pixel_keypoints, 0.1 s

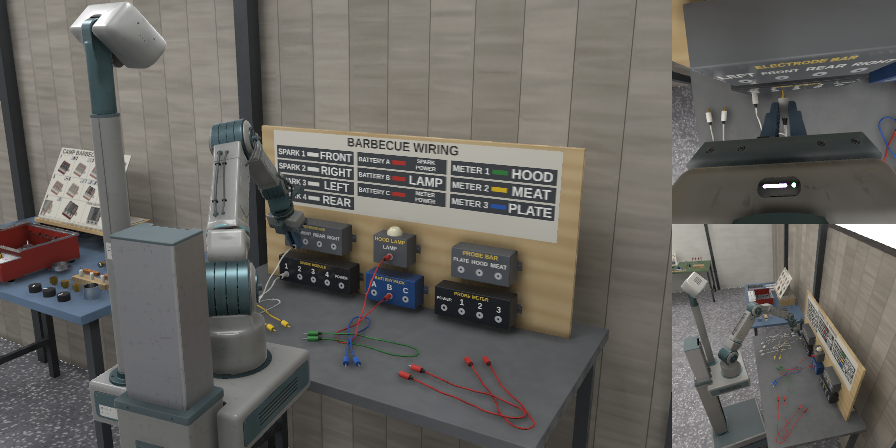R -121 59 2066, 25 75 61, 84 15 -53, 12. Camera 773, -2 -96 -27

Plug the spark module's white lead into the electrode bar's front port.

R448483500457526499463528502
